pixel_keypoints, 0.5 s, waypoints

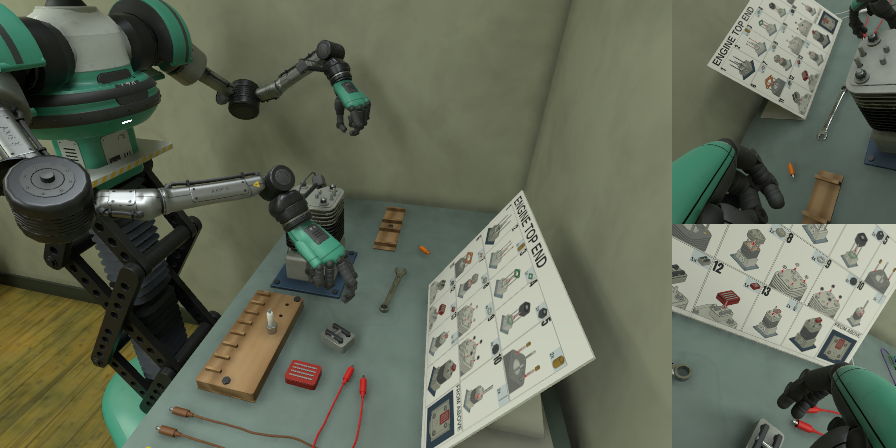R -12 120 750, 3 88 48, 80 27 -54, 73, tips 15 3 124, 23 91 125, 6 91 125, -10 40 67, -21 39 60. L 34 -239 1036, 1 86 51, -56 -42 72, 10, tips 18 -29 106, 17 -64 108, 7 -44 74, -10 -40 66, -22 -39 59. Base. Camera 582, -1 -87 -49

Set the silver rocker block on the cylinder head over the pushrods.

R491562496476622501514655491t500500500m500500500r500500500l500499500 L512297500507363503516368497t500501500i500500500m500500500r500500500l500500500 B500500500
